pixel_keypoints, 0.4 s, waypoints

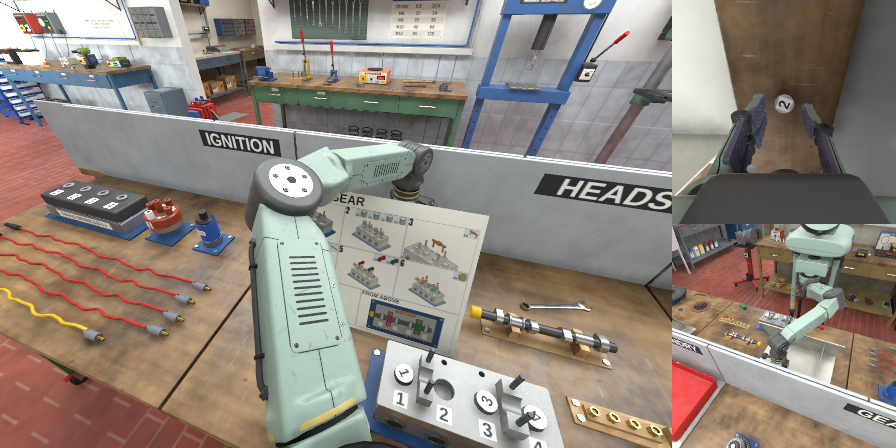R 175 42 745, -1 79 61, 31 -58 75, 46. Base. Head 18 38. Camera 553, 0 -79 -62

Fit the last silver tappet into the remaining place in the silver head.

R564479521557540520560519519 B500500500
